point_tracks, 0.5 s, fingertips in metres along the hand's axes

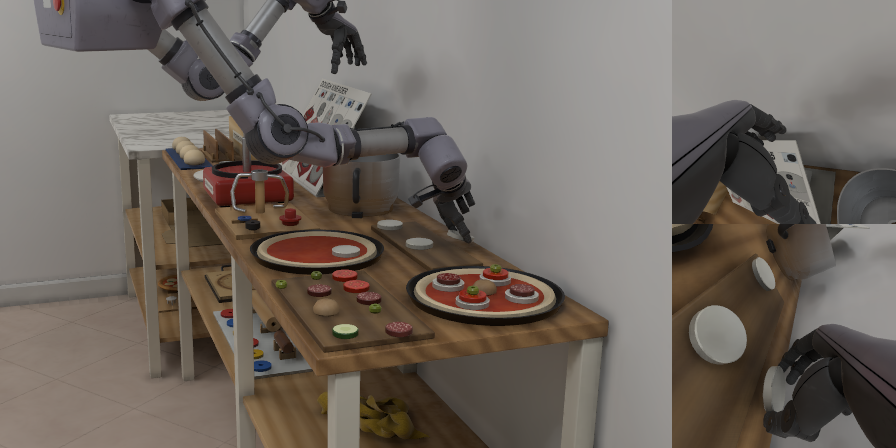R 259 17 1759, 45 82 35, -16 -31 94, 44, tips 14 16 124, 23 79 125, 5 72 125, -12 41 59, -27 39 53. L 29 -392 2098, 11 94 31, -55 32 -77, 96, tips 15 12 123, 26 -105 124, 5 -106 125, -16 -106 122, -40 -102 103. Base. Camera 512, 0 -97 -26
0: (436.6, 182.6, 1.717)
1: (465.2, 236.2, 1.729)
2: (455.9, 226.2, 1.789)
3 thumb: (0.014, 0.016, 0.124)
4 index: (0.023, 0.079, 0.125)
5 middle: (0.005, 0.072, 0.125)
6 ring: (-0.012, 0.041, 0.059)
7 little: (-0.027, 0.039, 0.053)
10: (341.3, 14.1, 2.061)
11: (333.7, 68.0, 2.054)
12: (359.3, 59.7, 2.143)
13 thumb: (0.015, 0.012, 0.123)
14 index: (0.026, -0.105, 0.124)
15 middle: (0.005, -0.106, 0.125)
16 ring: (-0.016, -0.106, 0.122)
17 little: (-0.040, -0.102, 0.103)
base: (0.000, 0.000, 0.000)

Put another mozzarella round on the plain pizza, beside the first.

0: (435.5, 176.5, 1.713)
1: (463.1, 229.1, 1.732)
2: (456.0, 221.5, 1.778)
3 thumb: (0.015, 0.022, 0.124)
4 index: (0.023, 0.073, 0.124)
5 middle: (0.005, 0.072, 0.124)
6 ring: (-0.011, 0.041, 0.058)
10: (341.3, 14.1, 2.061)
11: (333.8, 68.0, 2.054)
12: (359.3, 59.6, 2.143)
